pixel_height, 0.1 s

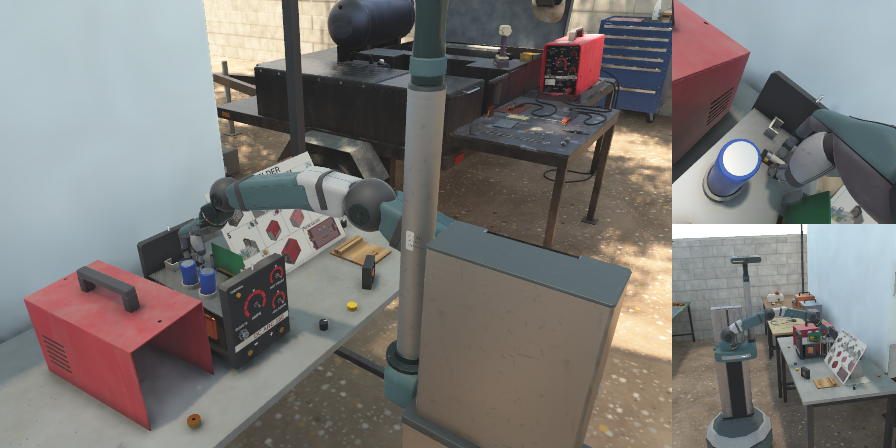R -361 661 1084, -8 99 -10, -77 0 64, 6, tips 16 32 124, 15 61 125, 6 45 63. Base. Camera 816, -1 46 89, 100 2 0

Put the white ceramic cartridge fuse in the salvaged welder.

R193263156500500500501t500499500i500501500m500498503 B500500500
